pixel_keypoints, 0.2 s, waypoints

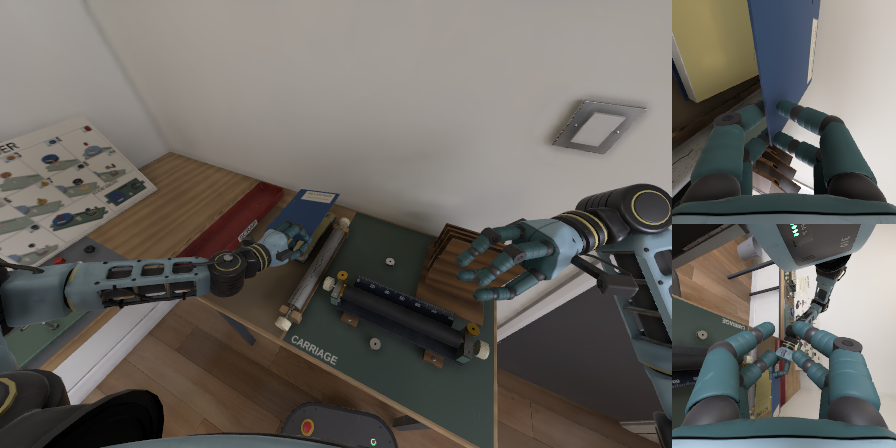R 196 73 324, -91 41 1, -33 -74 -58, 17, tips 18 -17 131, 19 17 131, -19 17 131, -19 -17 131. L -90 25 616, 55 -32 77, 3 -91 -40, 0, tips 18 0 127, 19 -14 134, -19 -14 134, -19 -5 119. Base. Camera 586, 0 -68 -74

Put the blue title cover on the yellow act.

R715524500637589502637561495t500500500i500500500m500500500r500499501 L435552540466517538466526538t500497499i500505498m500514494r500490493 B500500500
